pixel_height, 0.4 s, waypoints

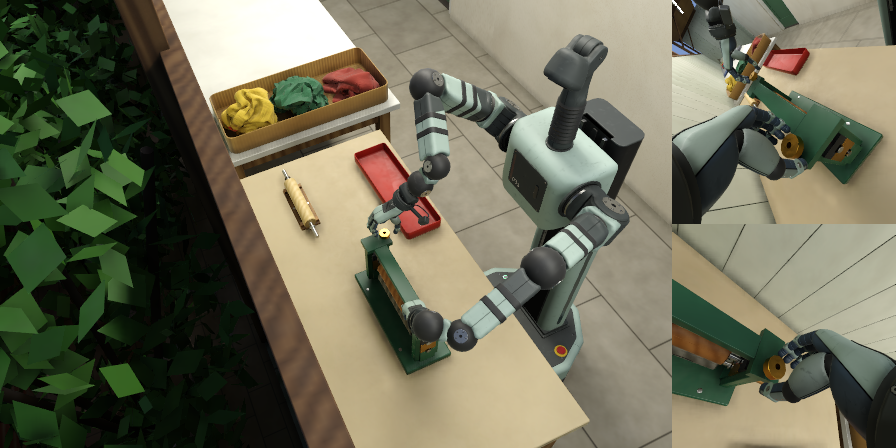R 28 1272 969, 0 100 0, -100 0 -6, 43, tips 13 11 105, 17 67 105, 4 67 106, -10 67 102. L 94 1273 671, -1 100 0, 21 0 -98, 42, tips 12 -12 104, 18 -67 105, 3 -67 105, -10 -67 102. Base. Camera 1487, -7 78 62, 100 9 0

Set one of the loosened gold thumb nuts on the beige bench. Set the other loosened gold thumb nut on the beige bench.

R385230216500500500499t500500500i500500500m500500500r500501500 L418323215500500500499t499499500i500500500m500500500r500500500 B500500500
